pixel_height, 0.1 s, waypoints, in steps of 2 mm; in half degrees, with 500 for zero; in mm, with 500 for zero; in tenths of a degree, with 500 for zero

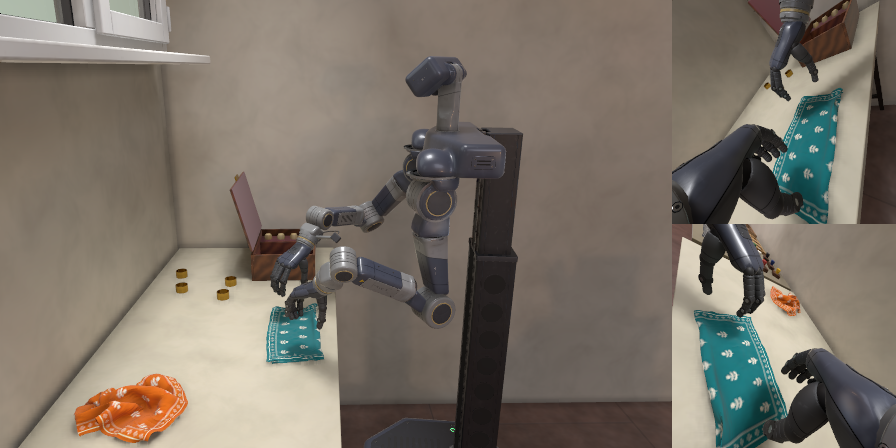R -132 647 1443, -7 99 -7, -68 -10 -72, 70, tips 15 4 124, 21 89 125, 4 89 125, -12 90 122, -28 89 109. L -72 647 1249, -7 99 7, 74 10 -66, 60, tips 15 -9 124, 21 -84 125, 4 -84 125, -13 -85 122, -27 -87 109. Base. Camera 1542, 0 29 96, 100 0 0

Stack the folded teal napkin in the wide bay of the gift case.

R287291447502478498499t500501500i500500500m500500500r500499500l500501500 L309314447498522499500t500500500i500500500m500500500r500500500l500500500 B500500500
